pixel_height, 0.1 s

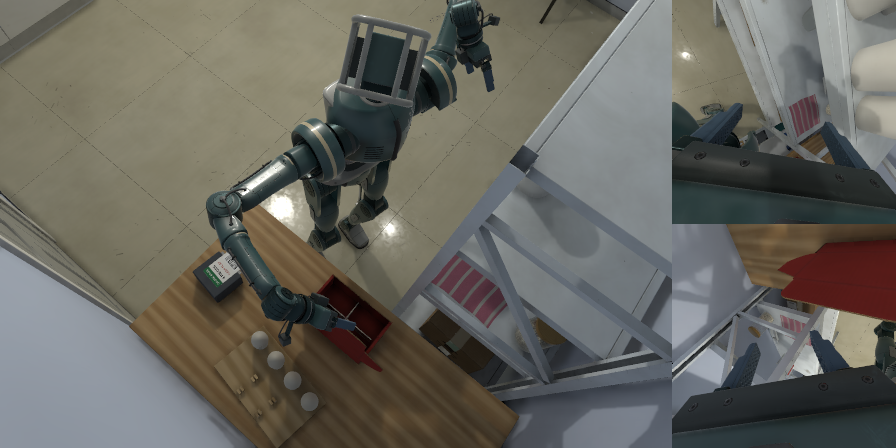R 99 1251 257, 72 69 -3, -60 64 48, 70. L 497 1135 941, 45 84 -30, 25 -44 -86, 110. Base. Camera 1671, 7 92 38, 100 -7 0

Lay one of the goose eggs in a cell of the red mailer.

R325325380512513491500 L479077536 B500500500
